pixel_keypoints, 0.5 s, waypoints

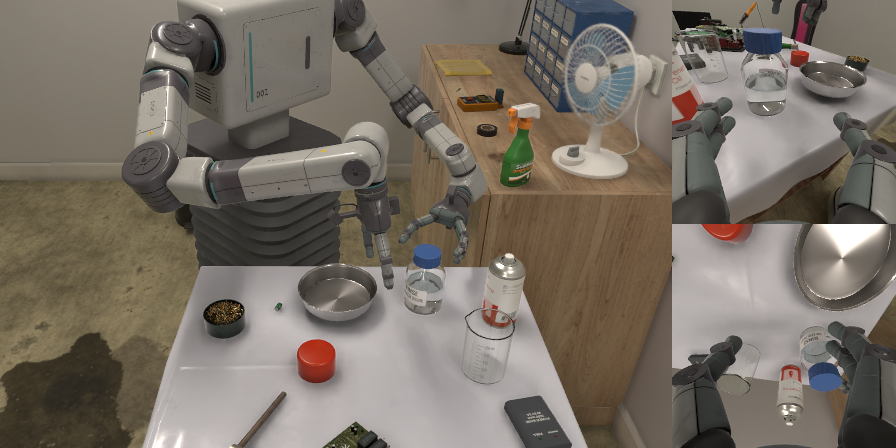R 86 76 1125, 15 87 47, -15 -45 88, 95, tips 0 -57 146, 12 56 147, -12 56 147. L 212 50 1341, -49 66 -57, -86 -27 43, 112, tips 0 65 145, 12 -64 147, -12 -64 147. Camera 817, 0 -85 -53

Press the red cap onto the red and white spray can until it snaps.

R477530460492645452505586458t500500500i500500500m500500500 L611475506564514507620539505t500500500i500500500m500500500
